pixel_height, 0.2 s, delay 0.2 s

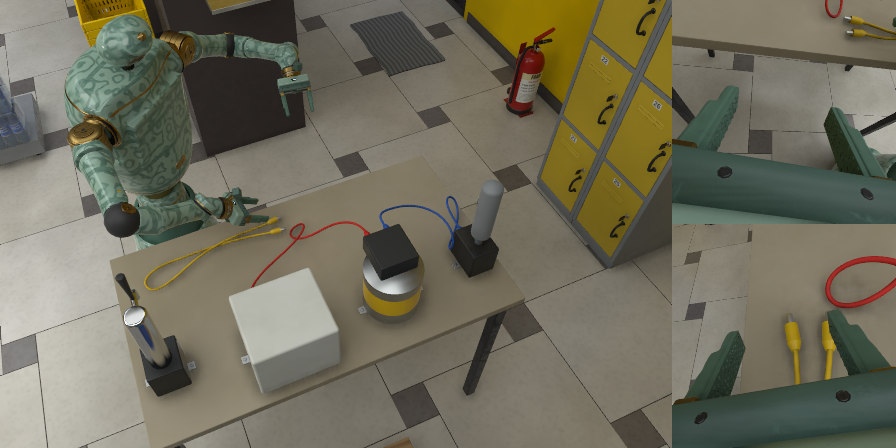R -297 1476 1217, 72 57 40, 49 -1 -87, 76. L -173 1392 1603, 20 57 -79, -97 1 -25, 78. Base. Camera 1564, -2 79 62, 100 3 0

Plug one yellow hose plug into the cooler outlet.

R266214050499499502455 L299110171 B500500500
